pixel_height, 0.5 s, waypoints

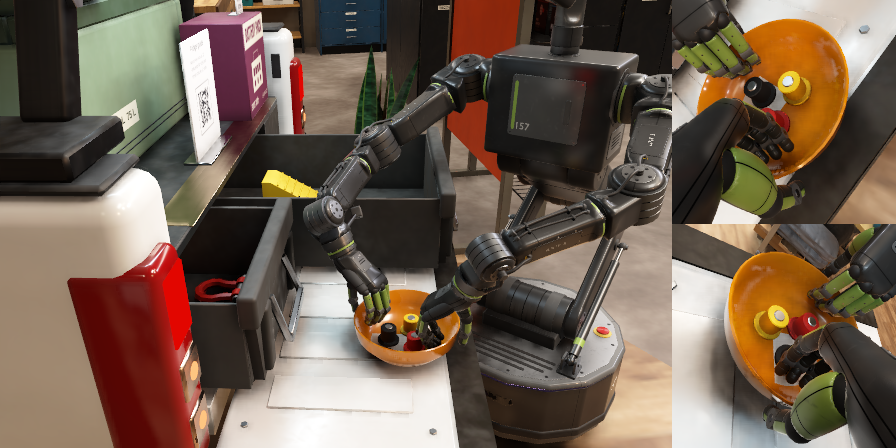R 43 701 984, -8 100 1, 84 7 -53, 31, tips 15 24 124, 21 70 125, 4 70 125, -12 70 122, -27 72 109. L 200 698 885, 21 98 -2, 86 -20 -46, 31, tips 15 -24 125, 21 -70 126, 4 -70 126, -12 -71 122, -28 -72 109. Camera 721, -1 45 89, 100 3 0

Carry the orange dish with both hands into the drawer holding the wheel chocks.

R365311014500500500491t500505500i500496500m500495500r500495500l500495500 L449338018500500500488t500494500i500506500m500506500r500505500l500505500
